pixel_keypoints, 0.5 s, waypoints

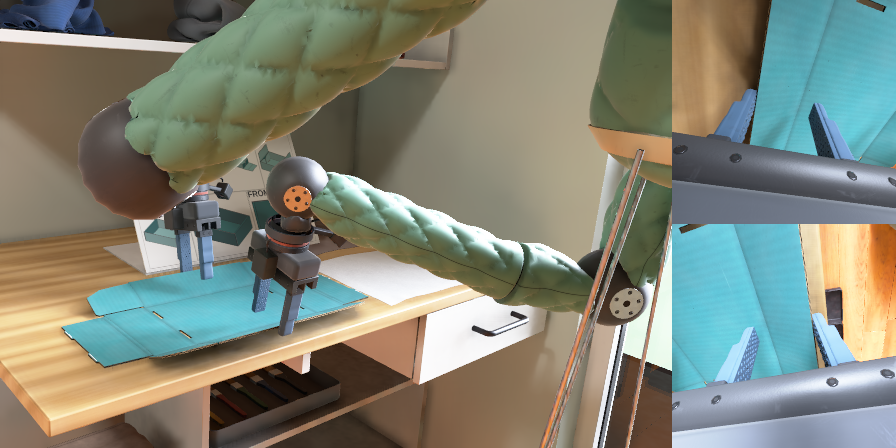R -96 137 992, -21 90 38, 64 42 -64, 59. L -244 81 1148, 6 99 11, 67 4 -74, 58. Base. Camera 1221, 7 -97 -25

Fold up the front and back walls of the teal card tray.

R446516506418602505446639508 L357457490375563491353558488 B500500500
